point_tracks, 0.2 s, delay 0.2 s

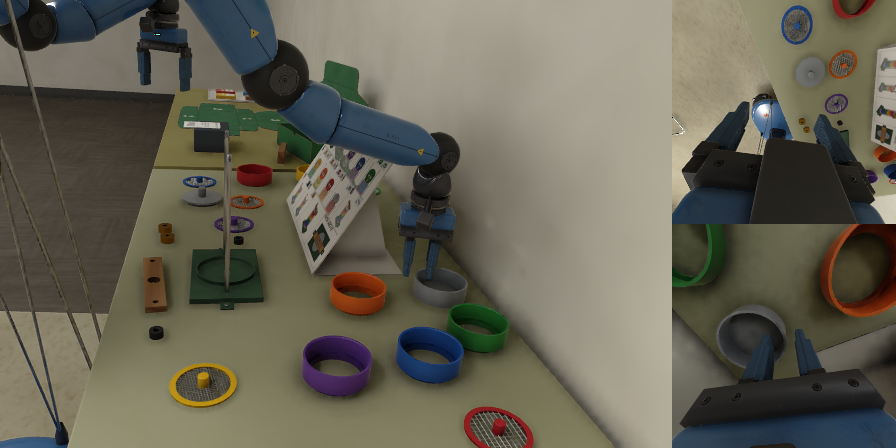R 154 85 1041, -10 92 38, -99 -11 1, 32. L -396 -327 1286, -9 92 38, 95 20 -25, 94. Base. Camera 513, 9 -92 -38
0: (427.2, 208.9, 0.995)
1: (430.7, 269.8, 1.041)
2: (403.1, 266.7, 1.042)
10: (162.8, 27.1, 1.240)
11: (185.8, 85.1, 1.272)
12: (142.9, 78.4, 1.300)
base: (0.000, 0.000, 0.000)

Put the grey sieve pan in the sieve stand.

0: (424.8, 221.0, 1.003)
1: (420.2, 279.9, 1.049)
2: (409.6, 278.8, 1.049)
10: (162.8, 27.1, 1.240)
11: (185.9, 85.1, 1.272)
12: (142.9, 78.4, 1.301)
